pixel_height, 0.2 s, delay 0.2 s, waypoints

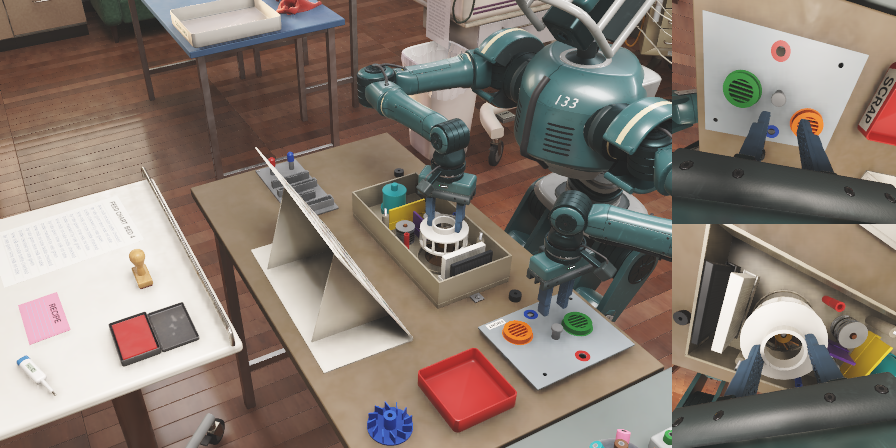R 195 895 1223, 0 100 0, -90 0 44, 50. L 367 912 977, 0 100 0, -90 0 -45, 34. Base. Camera 1008, -2 59 81, 100 4 0

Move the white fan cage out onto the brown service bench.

R430187170500511500490 L525272158501500499500 B500500500
